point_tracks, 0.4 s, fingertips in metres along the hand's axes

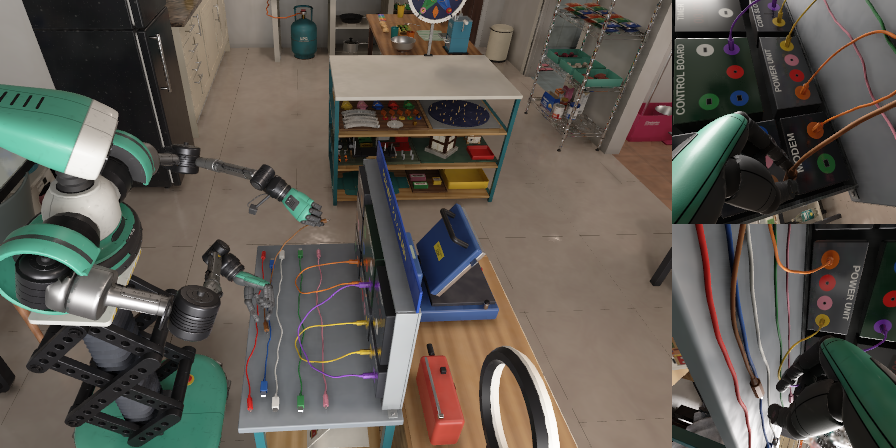R -209 262 1295, 16 97 -18, 97 -13 19, 6, tips 15 32 125, 16 62 126, 6 44 74, -10 40 66, -21 39 59. L -53 -9 1433, 67 31 68, -44 -57 70, 2, tips 12 -34 125, 16 -57 126, 7 -45 63, -10 -43 56, -22 -42 51. Base. Camera 1840, 2 -78 -62
0: (255.6, 273.4, 1.317)
1: (256.6, 316.0, 1.292)
2: (265.7, 314.5, 1.297)
3 thumb: (0.015, 0.032, 0.125)
4 index: (0.016, 0.062, 0.126)
5 middle: (0.006, 0.044, 0.074)
6 ring: (-0.010, 0.040, 0.066)
7 little: (-0.021, 0.039, 0.059)
10: (290.0, 207.5, 1.352)
11: (316.7, 218.2, 1.441)
12: (319.6, 222.2, 1.425)
13 thumb: (0.012, -0.034, 0.125)
14 index: (0.016, -0.057, 0.126)
15 middle: (0.007, -0.045, 0.063)
16 ring: (-0.010, -0.043, 0.056)
17 little: (-0.022, -0.042, 0.051)
base: (0.000, 0.000, 0.000)

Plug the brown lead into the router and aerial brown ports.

0: (256.0, 274.6, 1.320)
1: (257.2, 317.1, 1.296)
2: (266.3, 315.6, 1.301)
10: (289.9, 207.7, 1.352)
11: (316.7, 218.6, 1.440)
12: (319.4, 222.3, 1.426)
13 thumb: (0.015, -0.045, 0.122)
14 index: (0.017, -0.045, 0.122)
16 ring: (-0.010, -0.042, 0.056)
